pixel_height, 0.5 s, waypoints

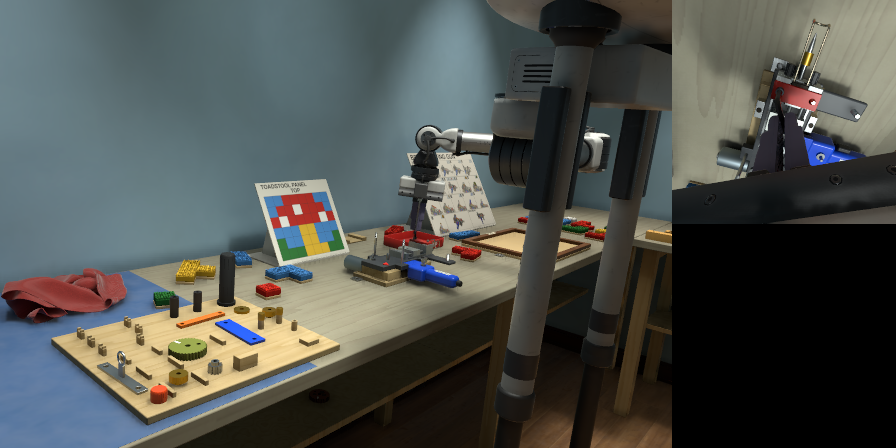R 226 279 1397, -5 100 0, 97 5 -22, 4. Base. Camera 397, 1 20 98, 100 -7 0

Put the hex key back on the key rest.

R416223122500486501496 B500500500
